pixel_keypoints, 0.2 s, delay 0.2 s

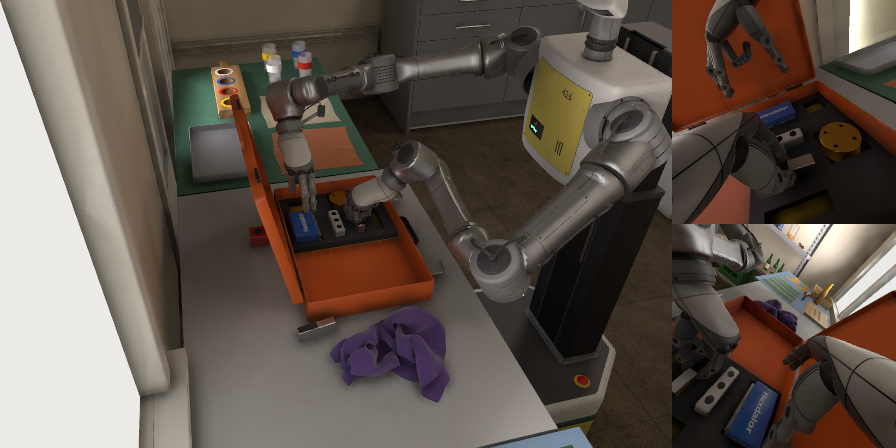R -78 -75 1382, -1 79 62, 24 60 -76, 104, tips 9 -10 133, 26 112 135, 6 112 136, -11 43 71. L 57 -19 1471, -10 60 79, 95 -19 27, 3, tips 16 -38 134, 18 -65 135, 7 -48 68, -11 -46 60. Base. Camera 938, 0 -79 -62

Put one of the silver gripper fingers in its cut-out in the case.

R466389500462432500472475500t500500500i500500500m500500500r500500500 L528442500526485501516489499t500501500i500499500m500500500r500501501 B500500500
